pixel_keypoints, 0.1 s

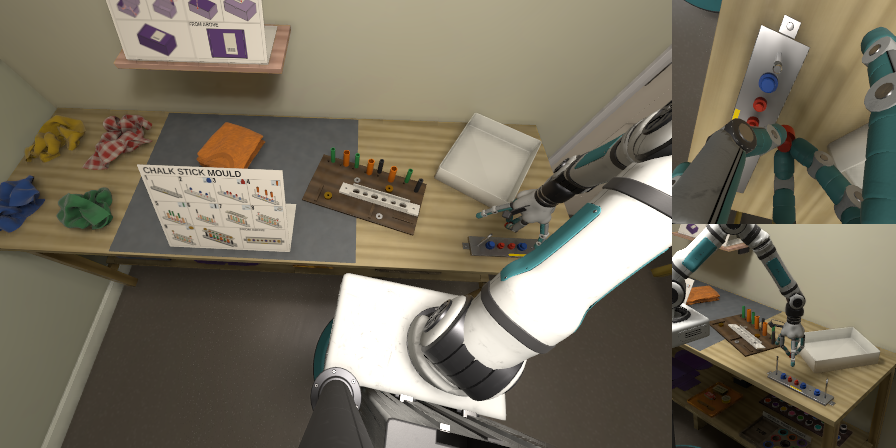R 543 -2 844, -1 43 90, 56 -75 36, 9, tips 0 -10 146, 92 -30 144, 8 11 146, -8 11 146, -89 -29 145. Base. Head 12 64. Camera 895, 0 -44 -90

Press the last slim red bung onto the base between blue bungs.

R717478504689510505690501502t500507496i500500500m496494496r503495497l500500500 E500500
